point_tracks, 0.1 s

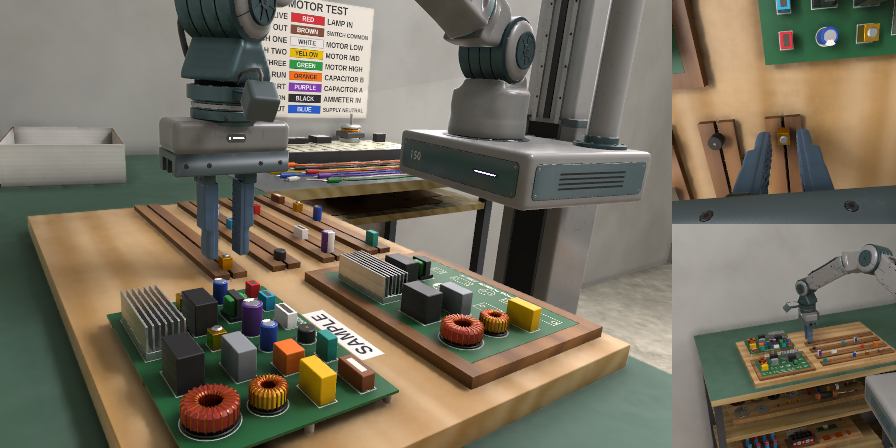R -110 19 516, -6 96 27, -82 11 -56, 21. Camera 216, 6 -96 -26
0: (224.9, 119.1, 0.484)
1: (243.5, 239.5, 0.528)
2: (204.4, 244.7, 0.505)

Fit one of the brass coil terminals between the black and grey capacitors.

0: (224.7, 132.3, 0.487)
1: (243.1, 250.8, 0.531)
2: (204.2, 256.5, 0.508)
